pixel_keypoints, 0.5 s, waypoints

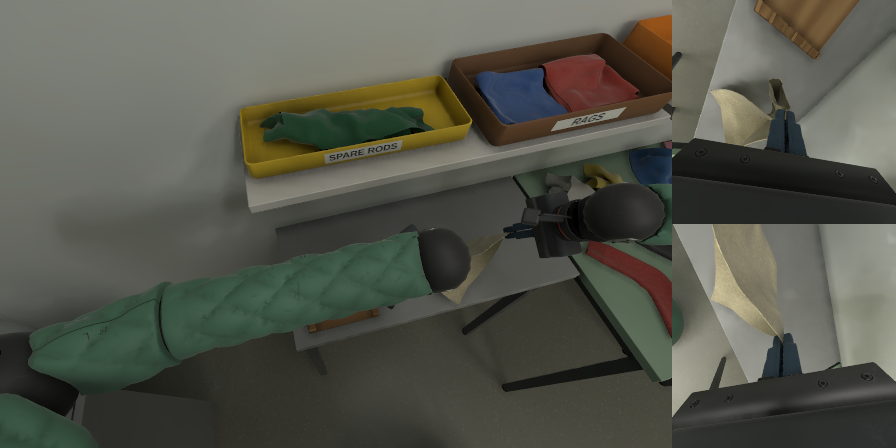R 367 17 658, -23 16 96, -17 -98 12, 2. L 150 66 632, 7 9 99, -58 -81 12, 2. Base. Camera 748, -3 -52 -85

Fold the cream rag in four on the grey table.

R703507593659515582657505578 L578552601563539582568548585 B500500500
